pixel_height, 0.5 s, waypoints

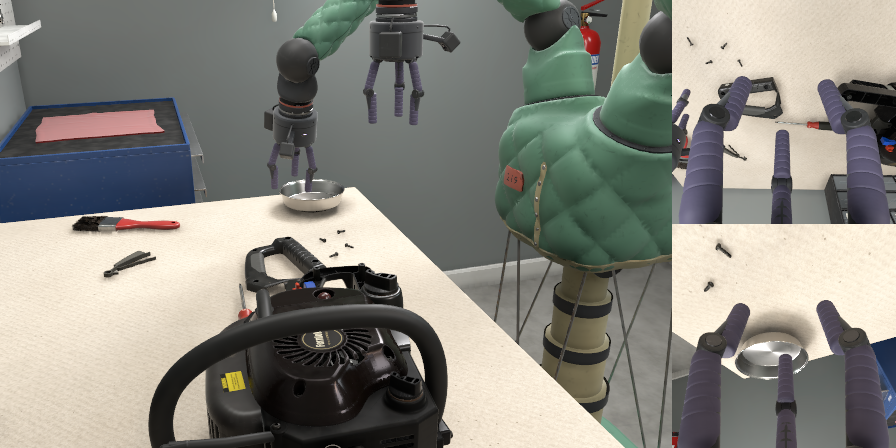R -90 383 1217, -9 97 21, -89 2 -45, 63. L 93 217 1034, 1 100 0, 72 0 -70, 62. Camera 504, 0 36 93, 100 1 0

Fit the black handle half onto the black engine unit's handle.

R283147156501500499500 L356147227500451501500
